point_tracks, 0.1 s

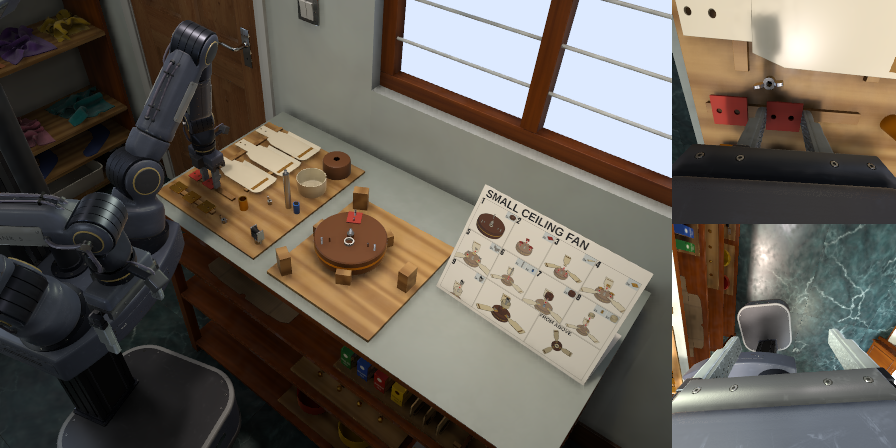R -339 160 992, 1 72 69, -39 64 -66, 110. L -389 -135 1827, 0 72 69, 76 45 -47, 43. Base. Camera 1201, -1 -72 -69
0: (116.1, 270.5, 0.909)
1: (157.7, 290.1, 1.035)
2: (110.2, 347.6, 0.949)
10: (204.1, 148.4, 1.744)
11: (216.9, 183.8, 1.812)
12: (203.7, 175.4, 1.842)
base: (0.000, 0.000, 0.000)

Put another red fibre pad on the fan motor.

0: (115.9, 270.6, 0.909)
1: (157.6, 290.1, 1.035)
2: (110.1, 347.6, 0.949)
10: (205.5, 143.6, 1.723)
11: (217.3, 178.9, 1.794)
12: (206.0, 171.8, 1.819)
